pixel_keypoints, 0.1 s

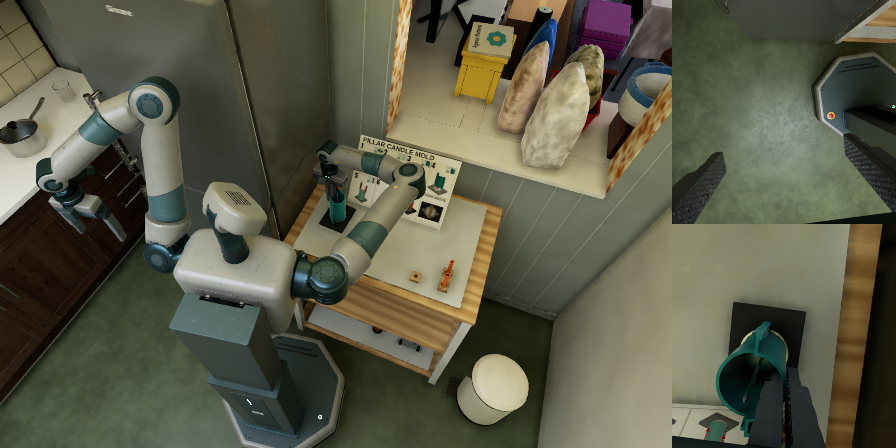R -21 -108 1708, 2 59 81, -88 -37 29, 4. L -716 26 1263, 2 58 81, 98 17 -14, 128. Base. Camera 1445, -2 -59 -81

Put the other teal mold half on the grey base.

R493432503495462504492460502 L246475500 B500500500
